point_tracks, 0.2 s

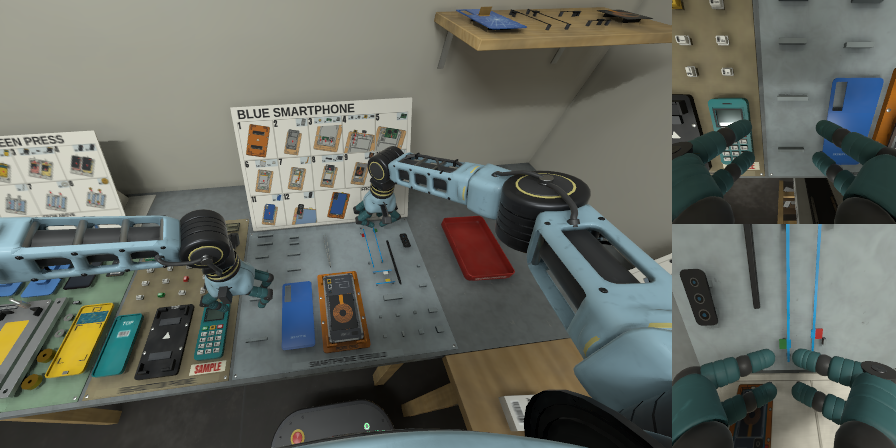R 117 -4 756, 0 60 80, -99 9 -7, 14, tips 18 -15 109, 19 15 109, -19 15 109, -19 -15 109. L -198 164 548, 0 64 77, 99 -9 7, 60, tips 19 38 120, 19 -38 120, -19 -38 120, -19 38 120. Base. Head -8 50. Camera 600, 0 -64 -77
0: (379.6, 194.0, 0.660)
1: (379.4, 221.3, 0.757)
2: (368.3, 222.3, 0.755)
3: (0.018, -0.015, 0.109)
4: (0.019, 0.015, 0.109)
5: (-0.019, 0.015, 0.109)
6: (-0.019, -0.015, 0.109)
10: (225.7, 270.9, 0.456)
11: (262.7, 296.2, 0.551)
12: (225.1, 300.3, 0.545)
13: (0.019, 0.038, 0.120)
14: (0.019, -0.038, 0.120)
15: (-0.019, -0.038, 0.120)
16: (-0.019, 0.038, 0.120)
base: (0.000, 0.000, 0.000)
head: (-0.131, 0.872)

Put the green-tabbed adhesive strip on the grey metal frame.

0: (378.6, 198.1, 0.672)
1: (378.5, 224.3, 0.769)
2: (367.6, 225.3, 0.767)
10: (225.6, 270.9, 0.456)
11: (262.6, 296.2, 0.551)
12: (225.1, 300.3, 0.545)
16: (-0.019, 0.039, 0.120)
